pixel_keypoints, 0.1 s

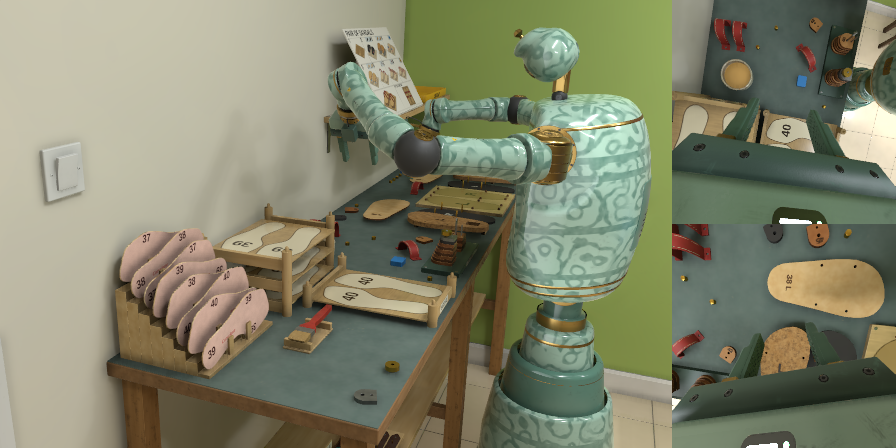R 236 -162 2148, -38 89 27, 7 -27 96, 57. L 59 -163 1667, 16 74 65, 92 14 -38, 65. Base. Camera 645, 2 -95 -30

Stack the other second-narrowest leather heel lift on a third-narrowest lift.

R584367520568420520566413519 L516338500539402500507397500 B500500500
